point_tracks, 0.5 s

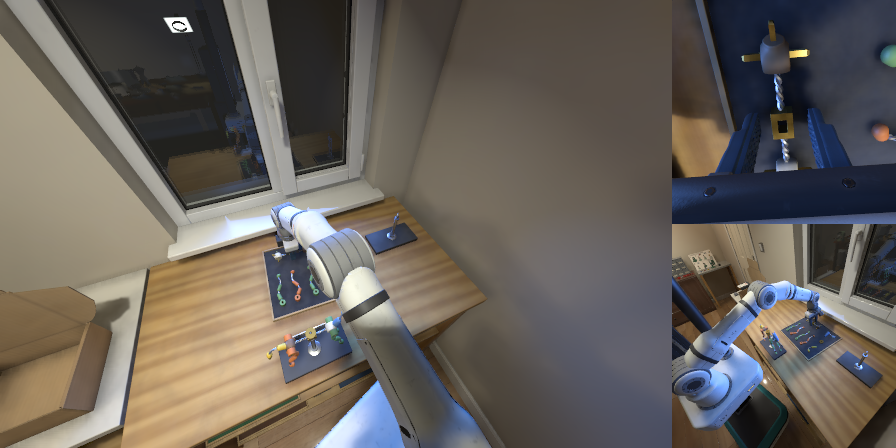R -173 110 879, -5 61 79, 33 76 -57, 40. Base. Head 52 47. Camera 1547, 0 -68 -73
0: (287.4, 233.3, 0.785)
1: (289.3, 244.7, 0.896)
2: (292.6, 257.4, 0.862)
base: (0.000, 0.000, 0.000)
head: (0.900, 0.822)

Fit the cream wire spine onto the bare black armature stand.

0: (287.5, 233.5, 0.786)
1: (290.5, 248.9, 0.887)
2: (291.6, 253.3, 0.875)
head: (0.899, 0.822)
